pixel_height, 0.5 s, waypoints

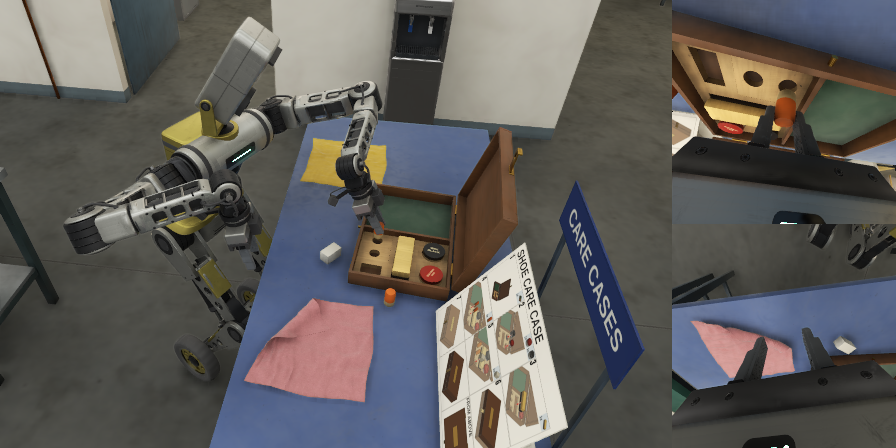R -172 875 865, 19 98 0, 0 0 100, 50. L 154 959 1077, 45 89 -10, 21 0 98, 26. Base. Camera 1037, 2 66 75, 100 -3 0

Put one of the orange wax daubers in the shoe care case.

R251255162 L378230058500500500490
